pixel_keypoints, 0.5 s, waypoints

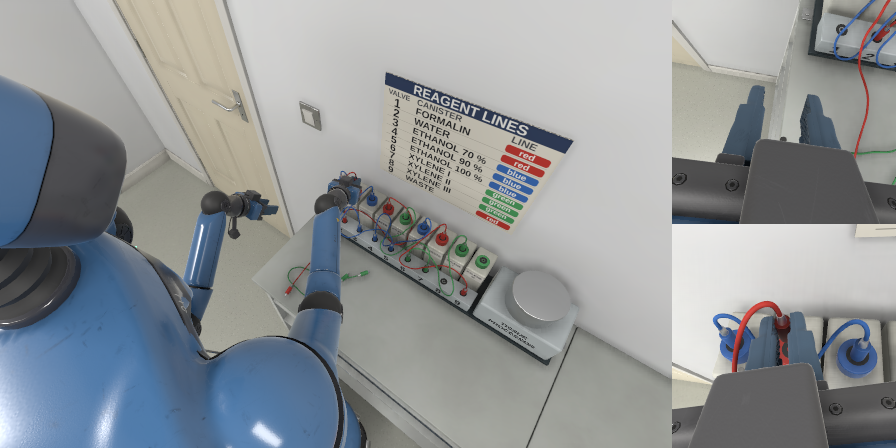R 63 -139 1135, 38 -41 83, 91 30 -28, 12. L -215 -56 1103, 46 -2 89, 78 48 -40, 33. Base. Camera 1065, -6 -57 -82

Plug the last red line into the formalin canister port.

R506457509515438507521440510 L407471500 B500500500
